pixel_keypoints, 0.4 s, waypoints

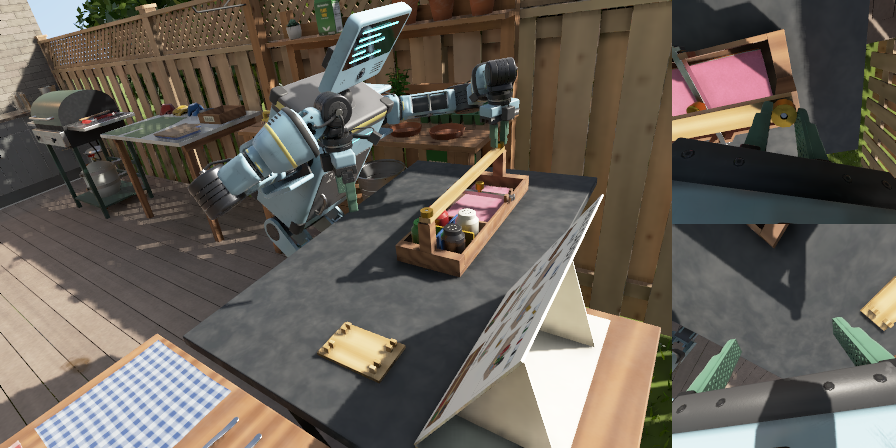R 26 -65 995, 16 87 46, 20 43 -88, 110. L 503 -254 1289, 17 86 48, 88 -35 32, 27. Base. Camera 1425, -17 -87 -47

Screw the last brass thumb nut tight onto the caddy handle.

L661318500668372502653380498
